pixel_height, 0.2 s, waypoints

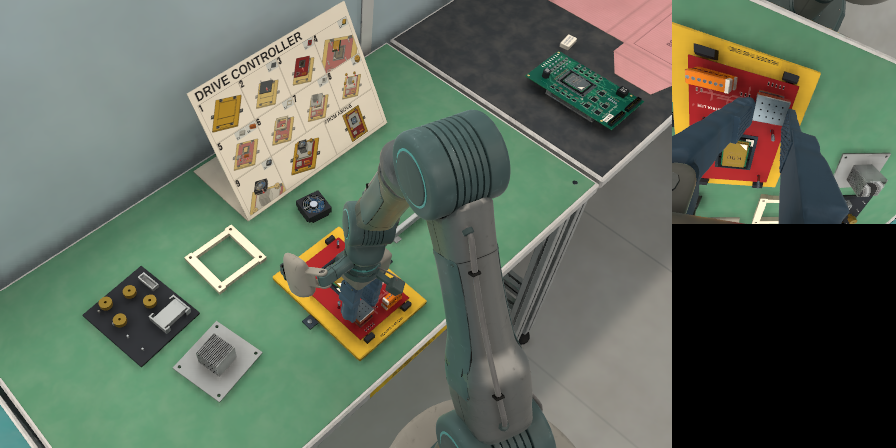R 34 1220 712, -10 99 -9, -72 -13 -68, 37. Base. Camera 1273, 0 80 60, 100 -1 0

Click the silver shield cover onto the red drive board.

R350312048500499500491 B500500500
